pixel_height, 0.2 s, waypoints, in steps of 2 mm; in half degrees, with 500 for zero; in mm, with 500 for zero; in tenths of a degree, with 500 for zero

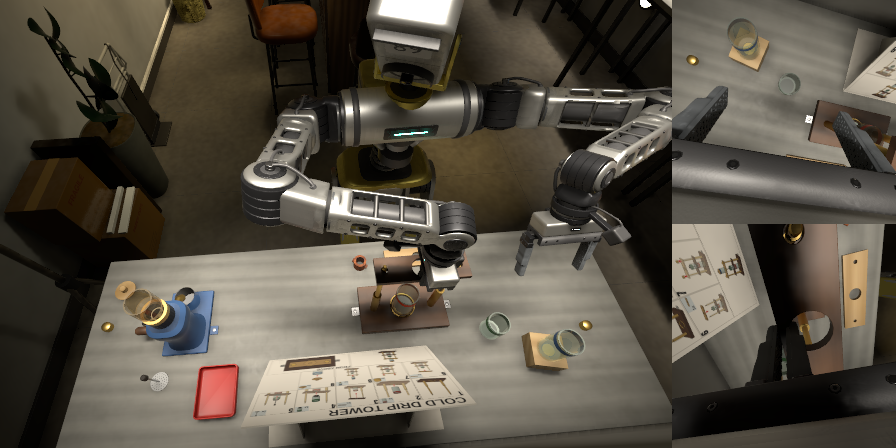R 172 651 260, -1 100 0, -8 0 100, 7. L 421 627 274, 4 91 -42, -100 0 -9, 110. Base. Camera 1705, -1 86 52, 100 2 0

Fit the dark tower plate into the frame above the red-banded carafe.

R422279520500500500493 B500500500
